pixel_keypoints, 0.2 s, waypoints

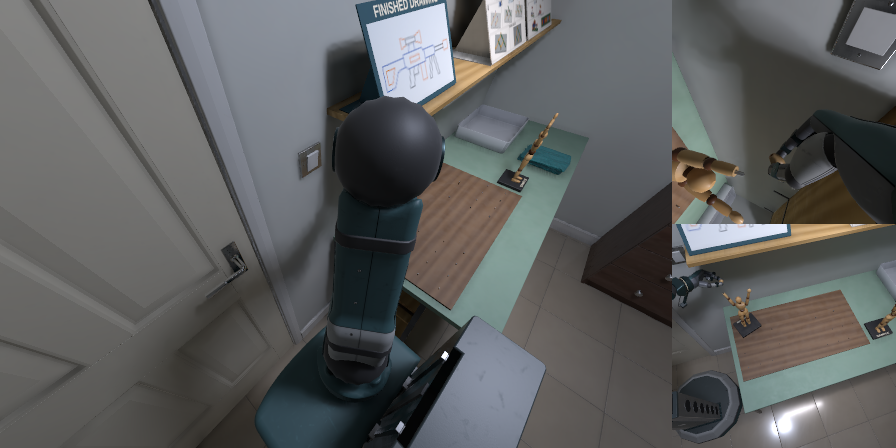R 145 -165 802, 68 -16 72, -66 -57 49, 2, tips 16 34 124, 17 57 125, 7 45 63. Base. Head -46 49. Camera 874, 0 -66 -75

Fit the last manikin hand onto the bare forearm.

R521428513547422507544419501t501510497i501490497m500500500 B500500500 E501500
